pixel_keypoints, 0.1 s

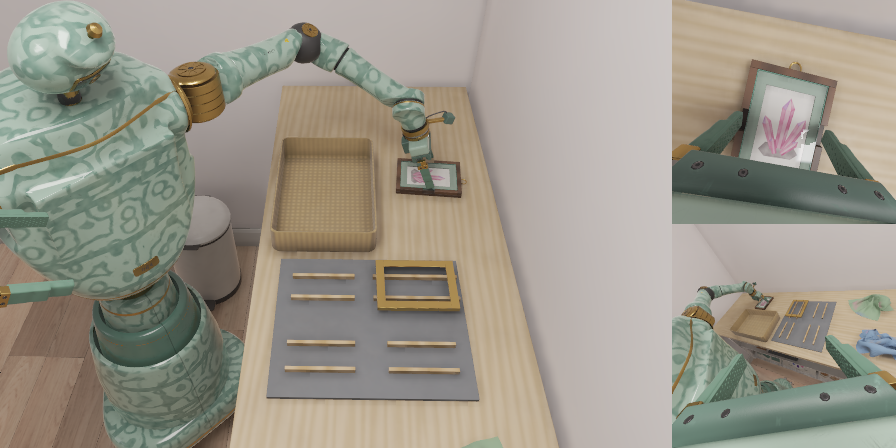R -369 37 734, 70 -1 72, 51 70 -49, 110. L 248 -147 1519, 35 67 65, -10 72 -69, 110. Base. Camera 1028, 0 -70 -72

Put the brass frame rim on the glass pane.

R121548500 L580364478592443478591394480 B500500500
